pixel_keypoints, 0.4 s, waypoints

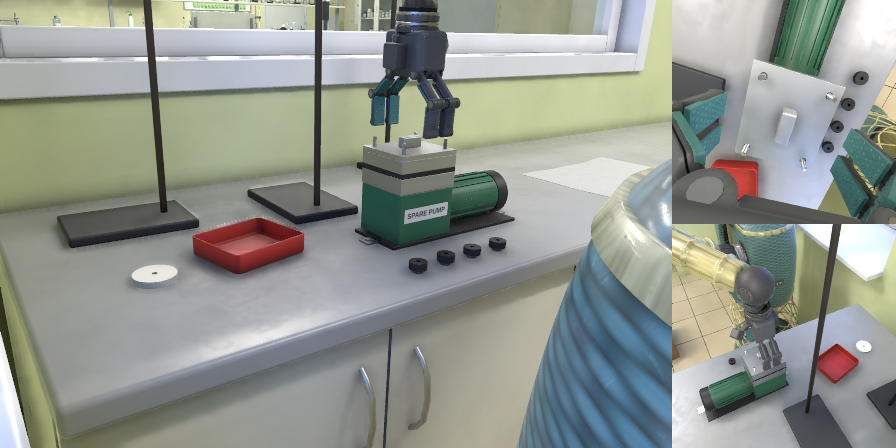R 114 -145 892, -3 94 33, 56 29 -78, 112. Camera 320, 2 -95 -32

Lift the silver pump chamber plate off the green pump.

R576303522545406520600432522
